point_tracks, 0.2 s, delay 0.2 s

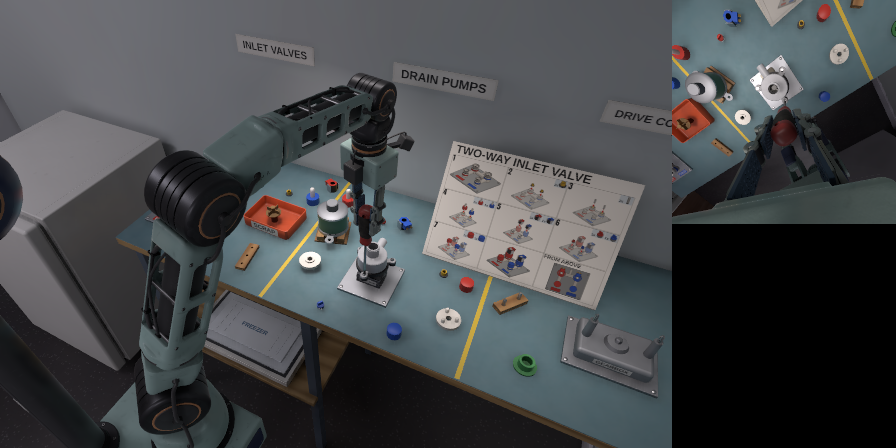R 65 -8 935, 3 72 69, 68 49 -54, 33. Base. Camera 868, -2 -74 -68
0: (367.3, 173.4, 0.852)
1: (357.1, 213.2, 0.949)
2: (375.3, 225.6, 0.920)
base: (0.000, 0.000, 0.000)

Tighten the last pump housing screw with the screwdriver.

0: (366.8, 174.5, 0.854)
1: (364.6, 217.3, 0.943)
2: (367.2, 223.6, 0.929)
